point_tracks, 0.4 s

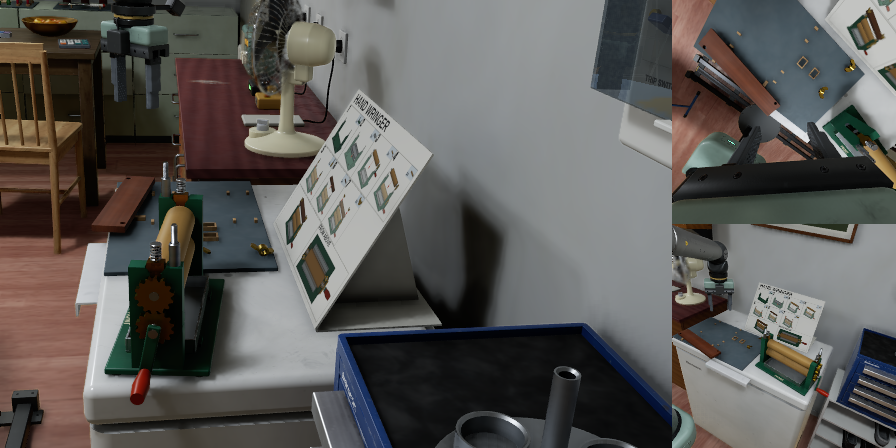R -333 -211 1365, -5 93 35, 83 24 -51, 65. Base. Camera 563, 6 -93 -36
0: (133.1, 23.3, 1.323)
1: (117.6, 92.6, 1.387)
2: (153.6, 100.8, 1.344)
base: (0.000, 0.000, 0.000)

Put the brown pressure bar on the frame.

0: (121.6, 65.1, 1.412)
1: (98.9, 130.0, 1.463)
2: (149.9, 135.5, 1.446)
